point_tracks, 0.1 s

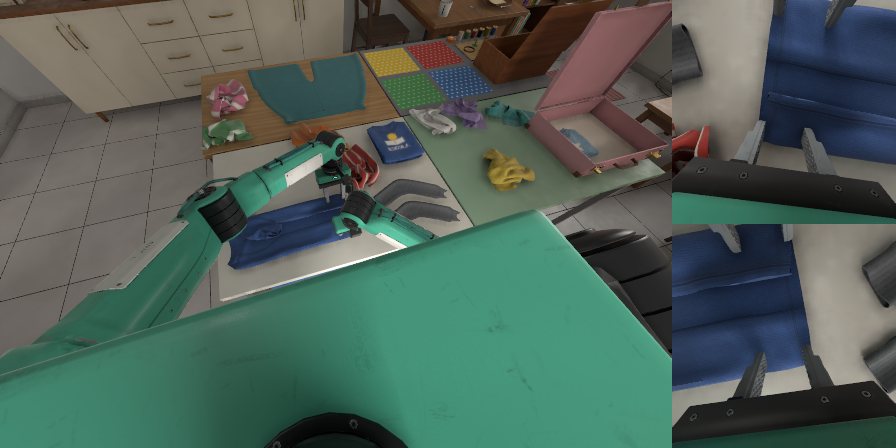R 41 20 758, -6 28 96, 95 -27 14, 46. L -4 -101 821, 7 63 77, -95 28 -14, 48. Base. Head -18 62. Camera 1498, 0 -47 -88
0: (351.8, 218.2, 0.643)
1: (337.8, 231.5, 0.753)
2: (356.4, 226.1, 0.762)
10: (331.3, 168.9, 0.728)
11: (325.2, 198.0, 0.816)
12: (342.8, 193.2, 0.826)
base: (0.000, 0.000, 0.000)
head: (-0.310, 1.081)

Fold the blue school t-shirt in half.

0: (351.6, 218.6, 0.646)
1: (337.6, 231.7, 0.756)
2: (356.1, 226.4, 0.765)
10: (331.4, 169.7, 0.730)
11: (325.3, 198.6, 0.819)
12: (342.8, 193.8, 0.828)
